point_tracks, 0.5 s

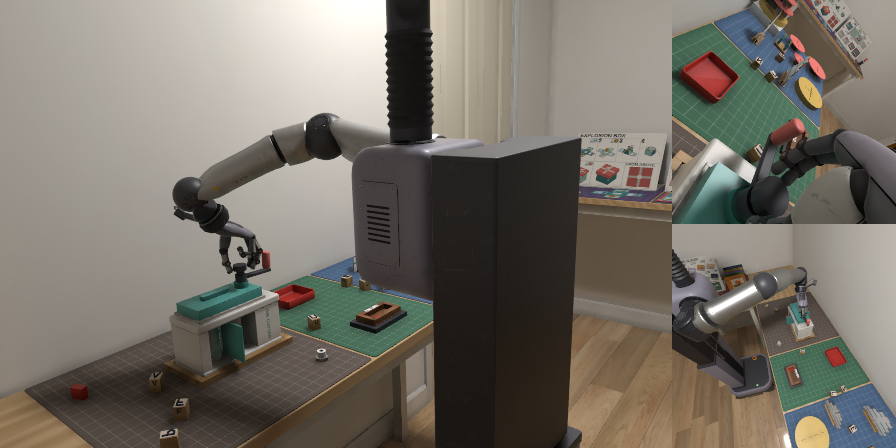R -209 91 1200, 6 97 24, 81 -18 56, 38, tips 13 14 104, 20 64 105, 5 65 106, -8 33 56. Base. Camera 552, -5 -97 -23
0: (234.0, 211.3, 1.171)
1: (227.4, 267.8, 1.184)
2: (251.2, 261.9, 1.216)
3: (0.013, 0.014, 0.104)
4: (0.020, 0.064, 0.105)
5: (0.005, 0.065, 0.106)
6: (-0.008, 0.033, 0.056)
base: (0.000, 0.000, 0.000)

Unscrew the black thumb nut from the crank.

0: (234.1, 211.1, 1.172)
1: (230.3, 267.0, 1.186)
2: (247.7, 262.4, 1.213)
3: (0.013, 0.017, 0.104)
4: (0.020, 0.054, 0.105)
5: (0.005, 0.053, 0.105)
